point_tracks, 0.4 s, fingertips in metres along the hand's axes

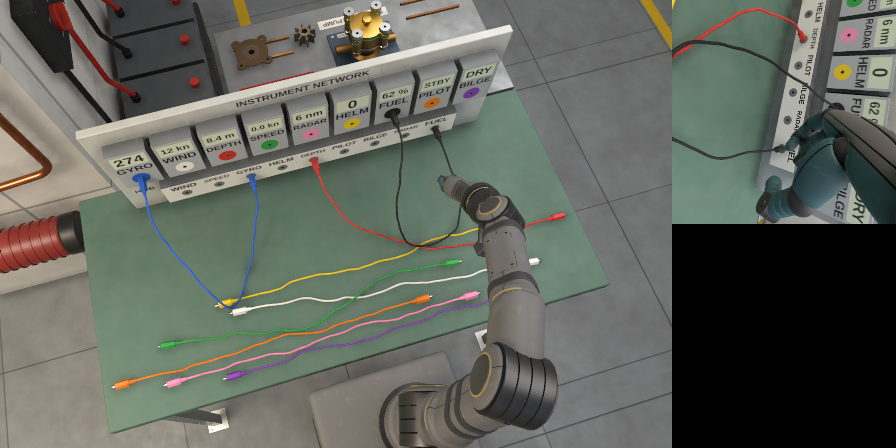R 261 -73 1115, 44 -14 89, -81 -48 33, 21, tips 14 16 90, 14 63 92, 5 37 62. Base. Camera 1181, -1 -37 -93
0: (449.3, 192.1, 1.009)
1: (474.0, 191.5, 1.108)
2: (455.9, 182.2, 1.122)
3 thumb: (0.014, 0.016, 0.090)
4 index: (0.014, 0.063, 0.092)
5 middle: (0.005, 0.037, 0.062)
base: (0.000, 0.000, 0.000)

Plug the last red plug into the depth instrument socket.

0: (499.2, 193.9, 1.032)
1: (526.0, 200.9, 1.123)
2: (510.4, 188.0, 1.139)
4 index: (0.013, 0.063, 0.091)
5 middle: (0.005, 0.037, 0.061)
